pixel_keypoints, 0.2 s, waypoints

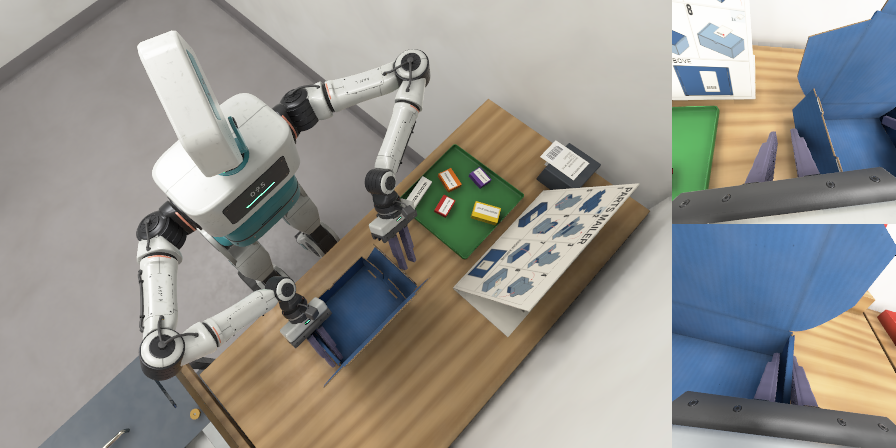R -5 363 1131, 52 78 36, -71 62 -33, 17. L 197 103 1160, 34 80 50, -72 56 -41, 25. Base. Camera 1212, -8 -35 -93

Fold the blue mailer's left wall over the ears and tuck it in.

R474653509501694504493705506 L553498503558565480573546494 B500500500
